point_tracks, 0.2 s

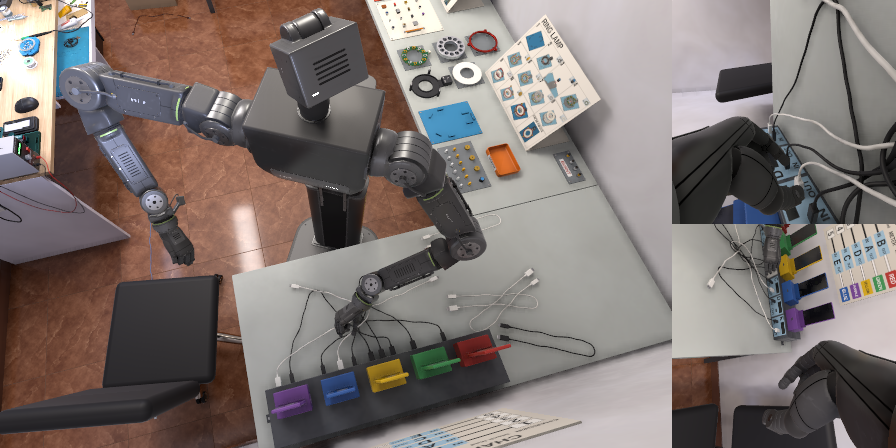R -443 101 1113, -26 65 71, 77 59 -25, 15, tips 13 20 105, 13 59 105, 6 37 62, -8 34 55, -18 33 50. L 34 344 1209, 8 93 36, 99 -10 3, 15, tips 12 -20 104, 13 -59 106, 5 -37 62, -8 -34 55, -18 -33 50. Base. Camera 2103, -1 -38 -93
0: (181.7, 231.6, 1.027)
1: (178.5, 254.1, 1.117)
2: (186.6, 261.6, 1.108)
3: (0.013, 0.020, 0.105)
4: (0.013, 0.059, 0.105)
5: (0.006, 0.037, 0.062)
6: (-0.008, 0.034, 0.055)
7: (-0.018, 0.033, 0.050)
10: (343.0, 299.3, 1.167)
11: (351.3, 331.4, 1.210)
12: (340.4, 332.6, 1.209)
13: (0.012, -0.020, 0.104)
14: (0.013, -0.059, 0.106)
15: (0.005, -0.037, 0.062)
16: (-0.008, -0.034, 0.055)
17: (-0.018, -0.033, 0.050)
base: (0.000, 0.000, 0.000)

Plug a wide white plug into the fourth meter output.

0: (181.9, 231.6, 1.027)
1: (178.7, 254.0, 1.117)
2: (186.8, 261.5, 1.108)
5: (0.006, 0.036, 0.061)
7: (-0.018, 0.033, 0.049)
10: (364.9, 283.9, 1.181)
11: (367.1, 316.6, 1.227)
12: (356.2, 315.6, 1.228)
14: (0.013, -0.058, 0.106)
15: (0.005, -0.037, 0.063)
16: (-0.008, -0.033, 0.055)
